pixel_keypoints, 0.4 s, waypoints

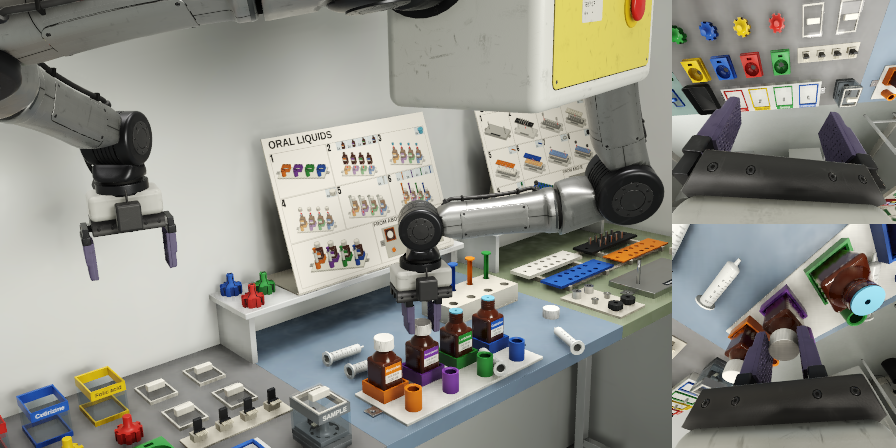R 146 169 1287, 5 96 27, 99 -9 15, 32. L -282 53 1041, 5 96 28, 93 -15 35, 94. Base. Camera 1486, -5 -96 -28

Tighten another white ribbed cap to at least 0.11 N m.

R583547499579644507588648491 L286430500
